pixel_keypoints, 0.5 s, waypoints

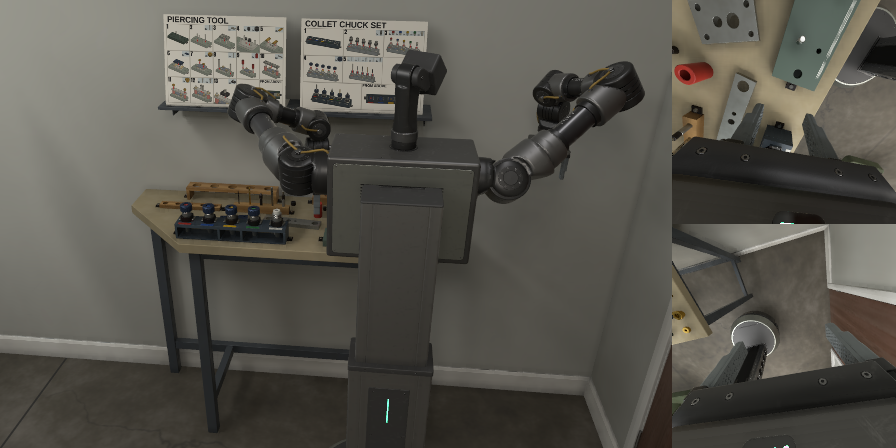R 640 -155 1924, -1 89 46, 100 6 -8, 110. L -65 -59 2079, -2 89 46, 3 46 -89, 55. Base. Camera 1032, 1 -89 -46

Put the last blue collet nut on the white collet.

R710370500 L542436507544492508536477506 B500500500
